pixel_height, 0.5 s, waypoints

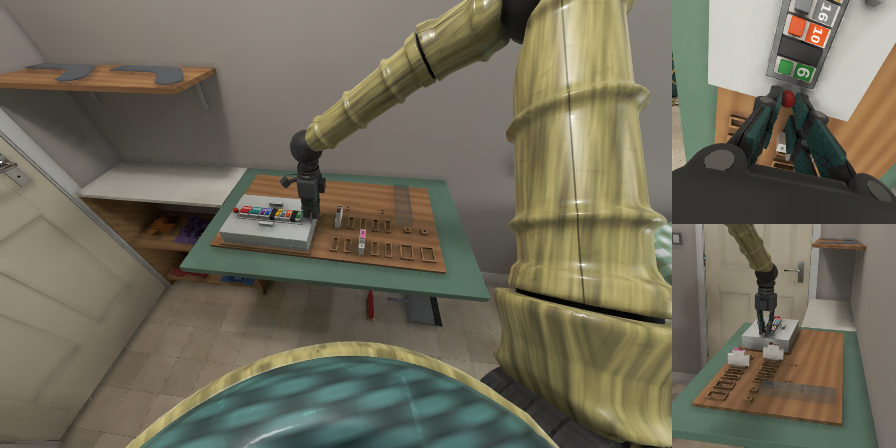R -83 516 560, -2 100 0, 14 0 99, 16. Base. Head -12 46. Camera 627, 0 72 69, 100 0 0

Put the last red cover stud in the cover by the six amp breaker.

R311213098500500500484 B500500500
